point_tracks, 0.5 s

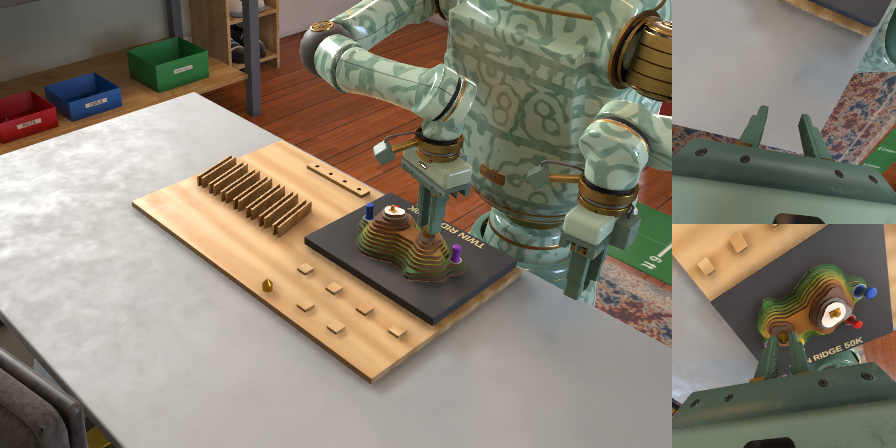R 144 -3 1165, -3 83 56, -49 -50 71, 15. L 327 74 998, -3 83 56, 66 -40 63, 44. Base. Camera 755, 3 -83 -56
0: (436.5, 152.4, 1.097)
1: (435.2, 226.4, 1.153)
2: (422.0, 215.1, 1.177)
10: (602.6, 202.2, 0.931)
11: (592.6, 267.9, 1.018)
12: (570.7, 289.7, 0.978)
base: (0.000, 0.000, 0.000)

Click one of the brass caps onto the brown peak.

0: (436.1, 154.9, 1.099)
1: (436.1, 229.8, 1.152)
2: (420.4, 216.2, 1.182)
10: (602.3, 202.2, 0.931)
11: (592.5, 268.0, 1.018)
12: (570.5, 289.8, 0.978)
